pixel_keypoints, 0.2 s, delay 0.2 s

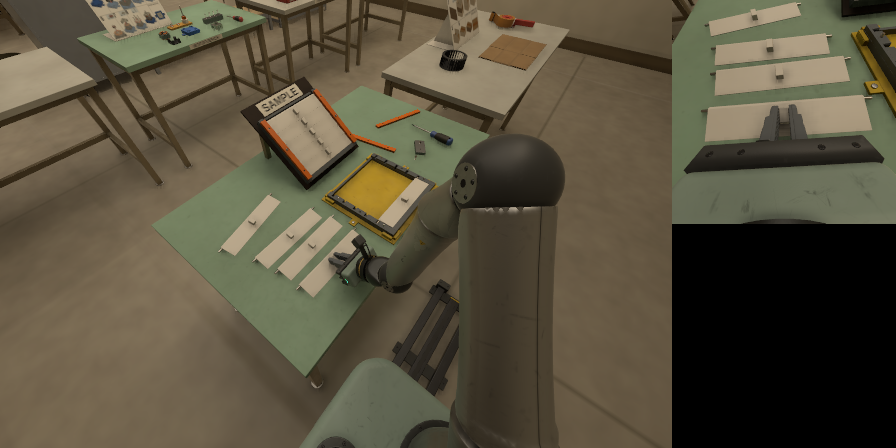R -2 102 776, -63 -8 78, 64 -62 45, 13. Base. Camera 711, 0 -59 -81

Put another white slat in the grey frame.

R527559488496551493501544486 B500500500
